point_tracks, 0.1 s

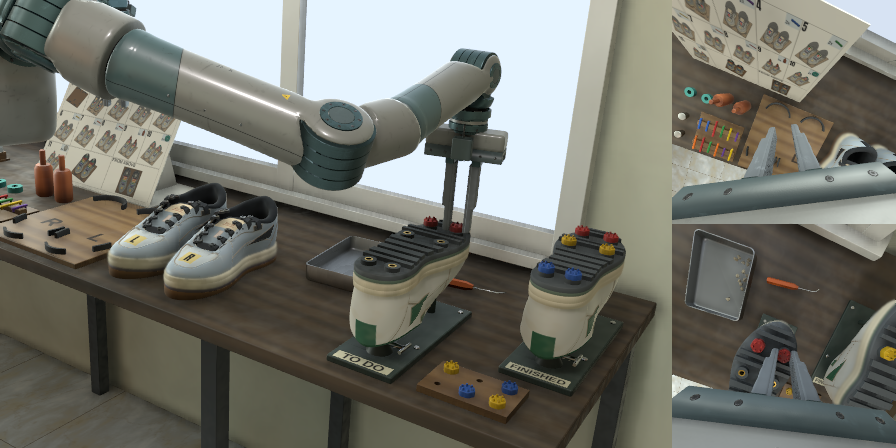R 208 -1 1385, -6 94 33, 94 16 -30, 22. L -499 -279 1832, -5 94 33, 100 6 -2, 28. Base. Camera 637, 6 -94 -33
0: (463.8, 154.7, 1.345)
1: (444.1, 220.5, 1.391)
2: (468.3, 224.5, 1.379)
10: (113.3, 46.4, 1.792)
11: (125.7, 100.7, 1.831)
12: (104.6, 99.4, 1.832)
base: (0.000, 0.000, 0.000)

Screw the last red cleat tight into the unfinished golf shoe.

0: (463.8, 155.2, 1.346)
1: (450.4, 222.2, 1.387)
2: (462.0, 223.7, 1.383)
10: (113.5, 46.4, 1.792)
11: (125.9, 100.7, 1.831)
12: (104.8, 99.4, 1.832)
